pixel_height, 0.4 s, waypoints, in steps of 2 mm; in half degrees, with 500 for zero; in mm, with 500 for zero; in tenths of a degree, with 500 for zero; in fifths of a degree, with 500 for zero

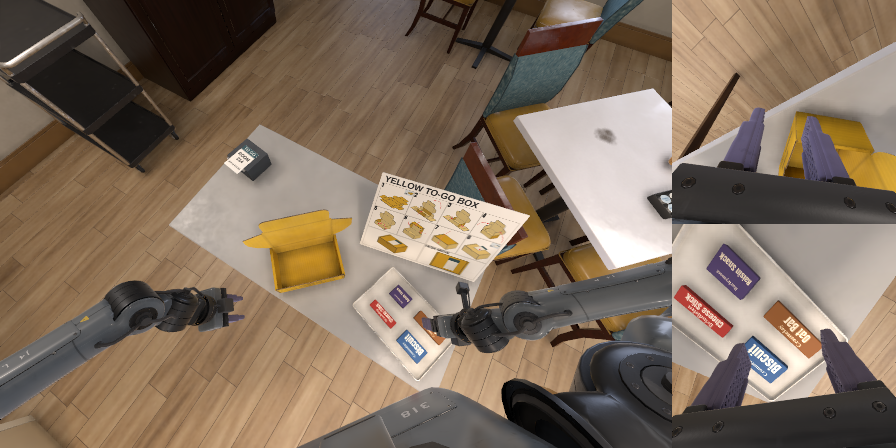R 297 773 2, -5 100 8, 99 4 10, 73. L -279 751 35, 25 97 6, -23 0 97, 40. Base. Head -20 69. Camera 1703, 0 93 36, 100 0 0

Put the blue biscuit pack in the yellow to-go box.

R419344441494434491500 L236308476 B500500500
